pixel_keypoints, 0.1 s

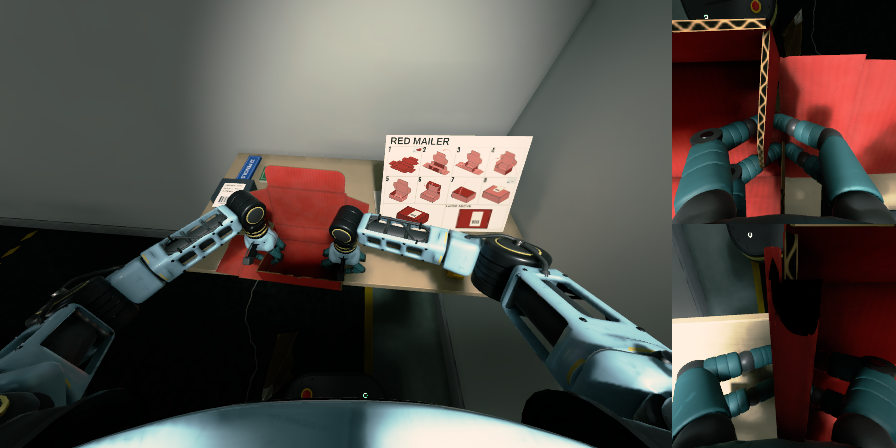R 22 134 685, -1 60 80, -99 -12 7, 9, tips 19 -12 107, 19 13 106, -19 13 105, -19 -11 107. L -204 99 691, 1 61 79, -99 -13 11, 0, tips 18 -5 124, 19 -19 125, -19 -8 125, -19 7 125. Base. Head 0 52. Camera 617, 0 -62 -79

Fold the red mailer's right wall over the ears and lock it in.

R507533504510566502504565501t500499500i500499500m500499499r500499500 L425517514431549512437550512t500490494i500504500m500503500r500495499 B500500500
